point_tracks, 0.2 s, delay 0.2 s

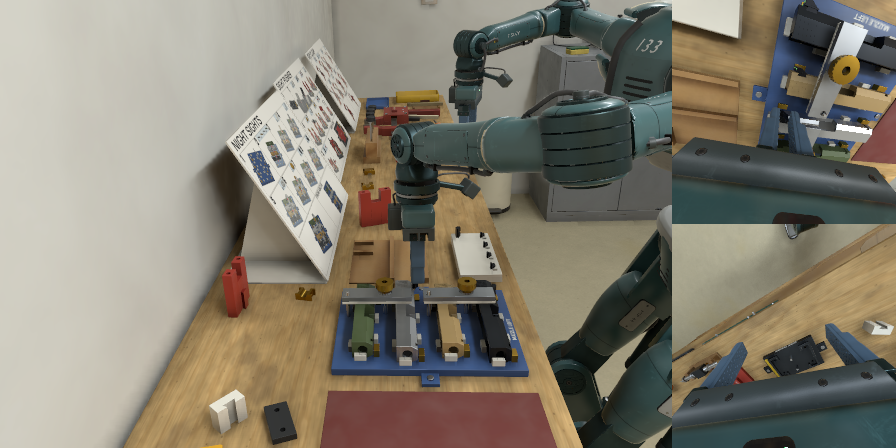R 318 -217 1397, 6 91 41, -35 40 -84, 110. L 130 78 925, 5 95 30, -9 31 -95, 14. Base. Camera 510, -6 -91 -41
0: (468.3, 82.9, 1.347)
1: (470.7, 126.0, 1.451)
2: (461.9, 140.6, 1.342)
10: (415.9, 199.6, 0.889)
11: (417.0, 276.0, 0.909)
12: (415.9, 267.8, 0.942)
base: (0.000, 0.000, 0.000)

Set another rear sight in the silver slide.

0: (468.2, 82.9, 1.347)
1: (470.6, 126.0, 1.451)
2: (461.8, 140.6, 1.342)
10: (415.0, 200.6, 0.886)
11: (415.3, 274.3, 0.919)
12: (414.7, 269.0, 0.937)
